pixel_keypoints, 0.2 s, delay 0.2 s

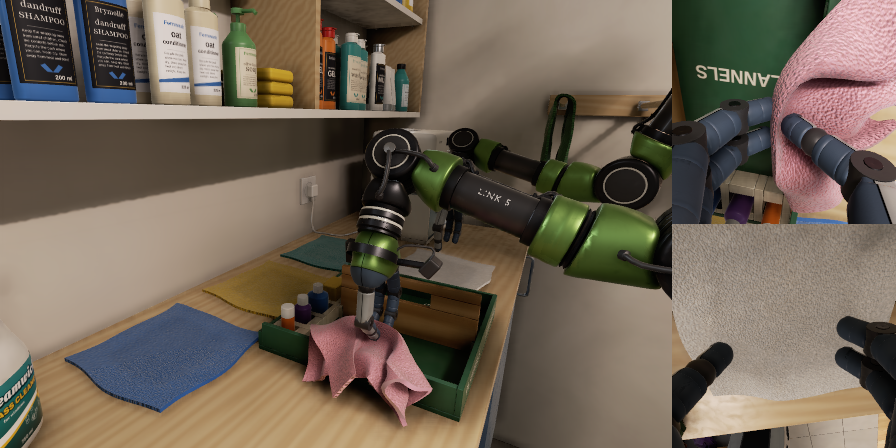R 270 42 990, -3 96 27, 57 -20 79, 71, tips 0 -45 145, 12 44 147, -12 43 146. L 58 149 574, 4 92 40, -47 37 -80, 3, tips 0 7 145, 12 -13 146, -12 -13 146. Base. Camera 386, 2 -96 -27

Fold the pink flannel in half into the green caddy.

R612453500599531497614517503t500500500i500500500m500500500 L544548540542658543547646536t500486493i500509497m500511496
